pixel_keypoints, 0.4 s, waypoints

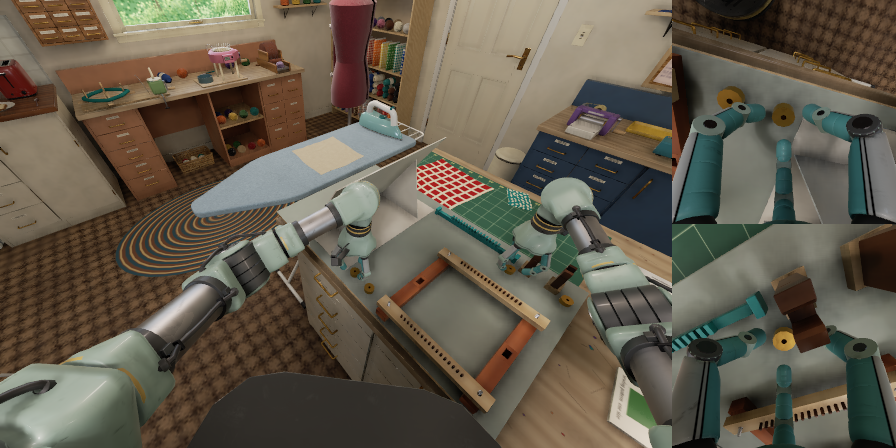R 497 111 729, 0 71 71, -28 68 -68, 46, tips 0 -30 147, 27 15 146, -28 16 146. L 53 118 723, 0 71 70, -99 -7 8, 45, tips 0 31 146, 26 -16 147, -26 -15 147. Base. Head 7 44. Camera 1541, 0 -71 -70

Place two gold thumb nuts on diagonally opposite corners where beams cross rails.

R694522523670552516674576525t500504499i496499499m504497499 L520527524507567521528569521t500498500i499501500m502500500 B500500500
